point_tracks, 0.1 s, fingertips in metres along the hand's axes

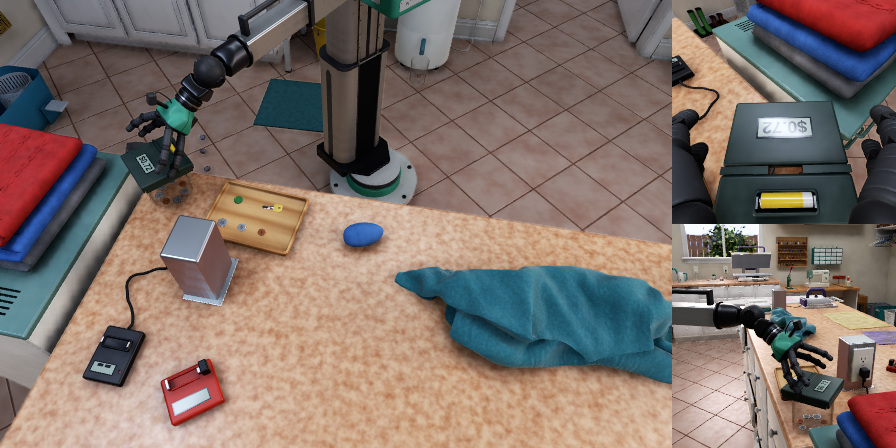R -457 -175 1083, -66 73 18, -60 -65 46, 126, tips 18 -86 139, 18 87 139, -18 87 139, -18 -87 139. Camera 949, -1 -57 -82
0: (176.8, 113.2, 1.061)
1: (160.1, 169.2, 1.049)
2: (136.0, 134.5, 1.116)
3 thumb: (0.018, -0.086, 0.139)
4 index: (0.018, 0.087, 0.139)
5 middle: (-0.018, 0.087, 0.139)
6 ring: (-0.018, -0.087, 0.139)

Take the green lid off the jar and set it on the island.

0: (179.2, 119.3, 1.077)
1: (162.7, 174.5, 1.064)
2: (138.8, 140.0, 1.132)
3 thumb: (0.018, -0.087, 0.140)
4 index: (0.018, 0.086, 0.138)
5 middle: (-0.018, 0.086, 0.138)
6 ring: (-0.018, -0.086, 0.138)
